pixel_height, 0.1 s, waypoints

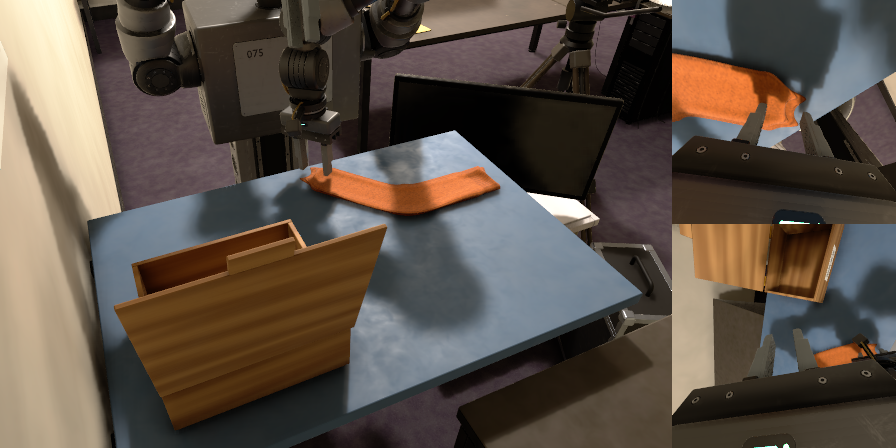R -45 290 732, 9 81 -58, -68 48 55, 26. L -41 623 893, 7 100 -4, -87 8 49, 48. Base. Camera 652, 0 66 75, 100 0 0

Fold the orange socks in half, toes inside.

R302035362 L316171013501501500500 B500500500
